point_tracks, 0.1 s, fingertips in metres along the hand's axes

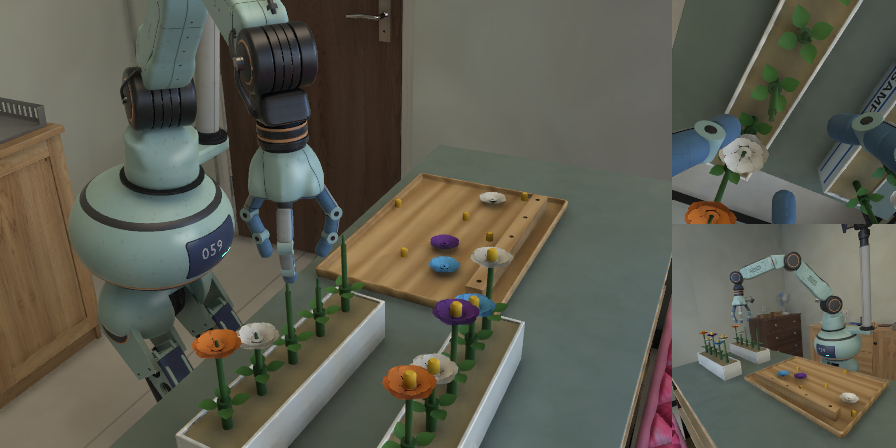R -55 39 913, 4 89 45, 85 21 -48, 66, tips 0 -41 147, 35 20 147, -36 20 147. Base. Camera 699, -3 -88 -46
0: (284.3, 166.1, 0.859)
1: (264.1, 246.3, 0.934)
2: (319.8, 261.6, 0.893)
3 thumb: (0.000, -0.041, 0.147)
4 index: (0.035, 0.020, 0.147)
5 middle: (-0.036, 0.020, 0.147)
base: (0.000, 0.000, 0.000)

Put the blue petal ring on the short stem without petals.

0: (312.4, 154.5, 0.897)
1: (290.9, 231.8, 0.973)
2: (345.3, 246.4, 0.931)
4 index: (0.035, 0.021, 0.147)
5 middle: (-0.036, 0.021, 0.147)
